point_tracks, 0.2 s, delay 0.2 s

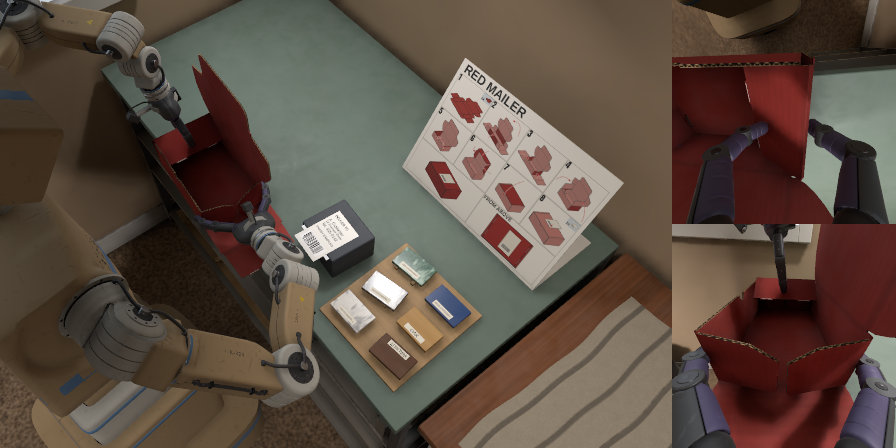R -238 -53 1438, -55 -54 63, 82 -48 31, 126, tips 0 -85 139, 0 81 140. L -355 -207 1501, 21 54 81, -55 -62 56, 42, tips 0 33 146, 0 -26 145. Base. Camera 1985, 0 -53 -84
0: (255.0, 228.8, 1.362)
1: (201.3, 215.0, 1.416)
2: (257.7, 184.8, 1.461)
3: (0.000, -0.085, 0.139)
4: (0.000, 0.081, 0.140)
10: (162.3, 99.7, 1.403)
11: (178.9, 128.2, 1.518)
12: (190.0, 142.5, 1.483)
13: (0.000, 0.033, 0.146)
14: (0.000, -0.026, 0.145)
base: (0.000, 0.000, 0.000)

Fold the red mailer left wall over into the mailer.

0: (254.8, 228.6, 1.363)
1: (201.2, 214.9, 1.416)
2: (257.5, 184.4, 1.460)
3: (0.000, -0.084, 0.139)
4: (0.000, 0.082, 0.141)
10: (167.4, 110.8, 1.417)
11: (181.1, 135.0, 1.533)
12: (190.3, 148.0, 1.512)
13: (0.000, 0.024, 0.144)
14: (0.000, -0.019, 0.144)
